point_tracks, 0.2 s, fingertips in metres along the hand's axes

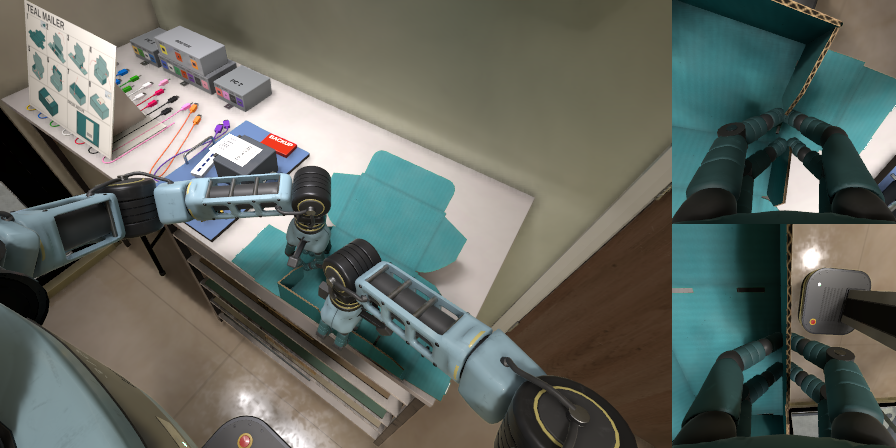R 9 207 700, -7 65 76, -55 61 -57, 0, tips 19 -6 129, 19 7 129, -19 7 129, -19 -6 129. L -62 75 787, -10 58 81, -94 -32 12, 0, tips 18 5 131, 19 -6 131, -19 -3 129, -19 11 130. Base. Camera 1591, 3 -61 -80
0: (345.3, 299.4, 0.609)
1: (342.3, 325.6, 0.706)
2: (336.7, 333.6, 0.695)
3 thumb: (0.019, -0.006, 0.129)
4 index: (0.019, 0.007, 0.129)
5 middle: (-0.019, 0.007, 0.129)
6 ring: (-0.019, -0.006, 0.129)
10: (308.6, 225.6, 0.690)
11: (302.3, 255.8, 0.788)
12: (310.9, 258.8, 0.786)
13 thumb: (0.018, 0.005, 0.131)
14 index: (0.019, -0.006, 0.131)
15 middle: (-0.019, -0.003, 0.129)
16 ring: (-0.019, 0.011, 0.130)
base: (0.000, 0.000, 0.000)

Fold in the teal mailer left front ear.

0: (345.1, 299.3, 0.609)
1: (342.2, 325.6, 0.706)
2: (336.5, 333.6, 0.695)
3 thumb: (0.019, 0.013, 0.118)
4 index: (0.019, -0.026, 0.104)
5 middle: (-0.019, -0.026, 0.103)
6 ring: (-0.019, 0.026, 0.105)
10: (307.4, 225.1, 0.689)
11: (299.4, 254.4, 0.788)
12: (311.8, 259.2, 0.784)
13 thumb: (0.018, 0.017, 0.132)
14 index: (0.019, -0.017, 0.132)
15 middle: (-0.019, -0.016, 0.131)
16 ring: (-0.019, 0.017, 0.131)
